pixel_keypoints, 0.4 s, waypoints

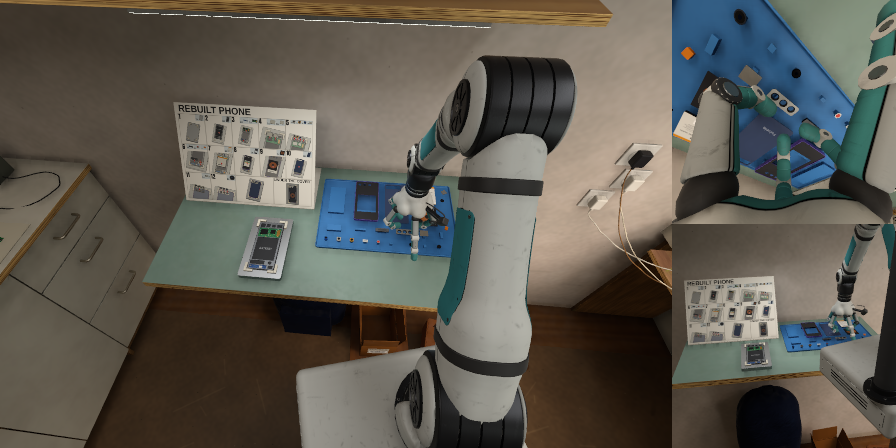R 204 1 960, 0 59 81, -96 -23 16, 38, tips 0 -27 132, 113 -36 129, 15 22 132, -16 21 132, -107 -35 135. Base. Camera 817, 0 -61 -80

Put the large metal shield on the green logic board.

R598462501598502504578501498t500499500i499499501m501501500r500500500l497499497 B500500500
